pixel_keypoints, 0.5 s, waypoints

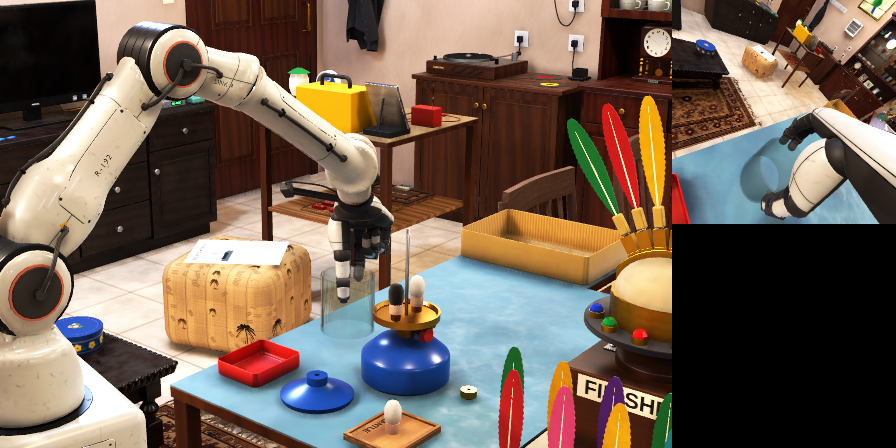R 23 106 1864, 0 96 29, 14 -28 95, 94, tips 21 7 177, 34 123 178, 9 123 178, -14 60 79, -31 59 72. Camera 1549, 0 -96 -29

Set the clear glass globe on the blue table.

R512514504508619508514591500t500516500i499493500m500491499r500500500l501500500
